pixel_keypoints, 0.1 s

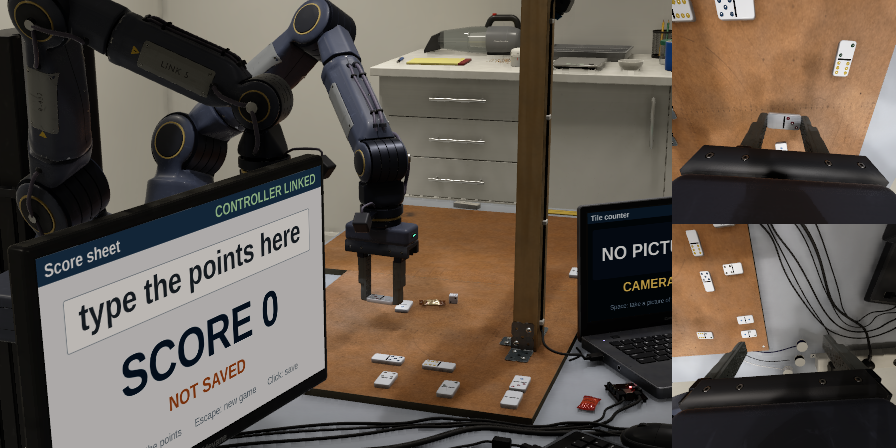R -92 57 1514, 2 97 26, -36 25 -90, 110. L 75 115 1835, 2 97 26, -89 -11 45, 47. Camera 647, -2 -97 -26

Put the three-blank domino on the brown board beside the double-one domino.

R429432500 L528508474513612473545619476
